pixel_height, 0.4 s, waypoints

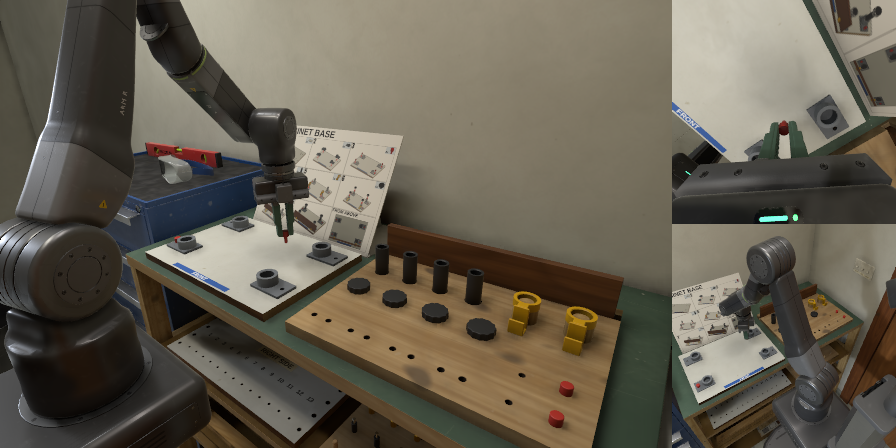R -126 348 840, 1 100 0, 95 -1 32, 13. Base. Camera 443, -1 37 93, 100 4 0

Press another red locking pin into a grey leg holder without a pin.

R253210098501469501487 B500500500
